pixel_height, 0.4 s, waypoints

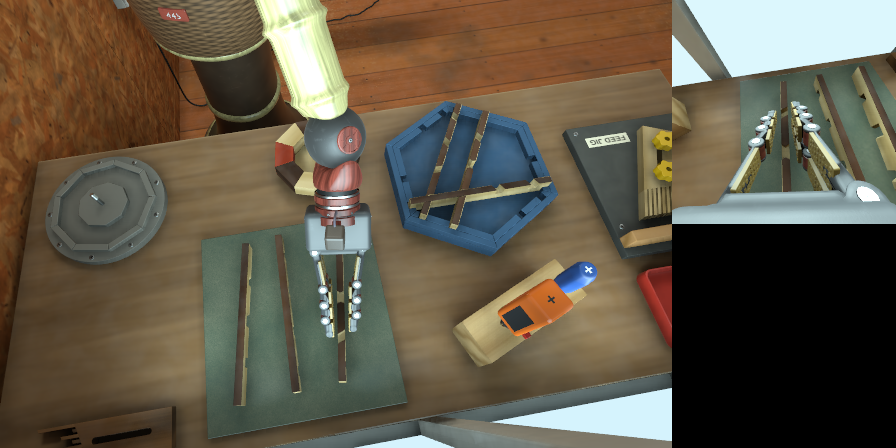R -7 640 126, 2 69 -73, -100 0 -2, 22. Camera 702, -2 91 41, 100 2 0

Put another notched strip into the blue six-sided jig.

R340319043500500500500
